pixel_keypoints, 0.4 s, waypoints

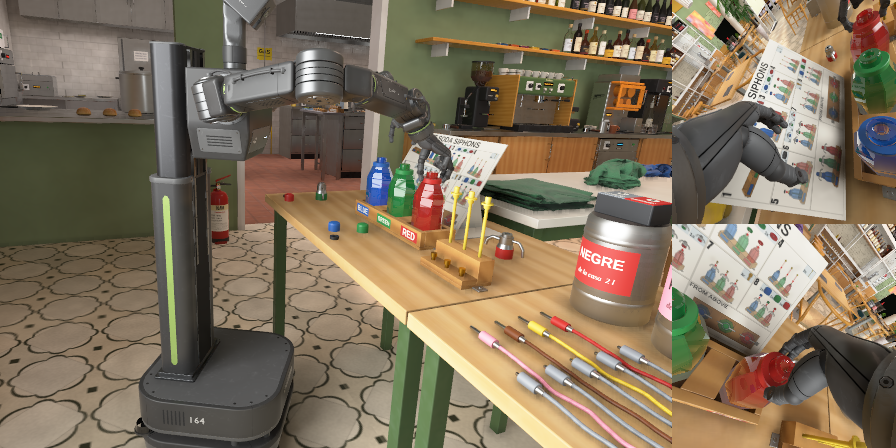R 251 -121 1167, -8 95 29, 97 1 24, 45, tips 13 10 104, 20 68 105, 5 67 105, -9 36 47, -18 35 43. L 218 -273 1461, -5 96 28, -90 -16 41, 63, tips 13 -2 105, 20 -77 105, 5 -77 105, -8 -34 55, -18 -33 50. Base. Camera 1123, 5 -96 -28

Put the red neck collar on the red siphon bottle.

R601357499582426498608427500t500497500i500503500m500502500r500499500l500500500 L569318500t500500500i500500500m500500500r500500500l500500500 B500500500
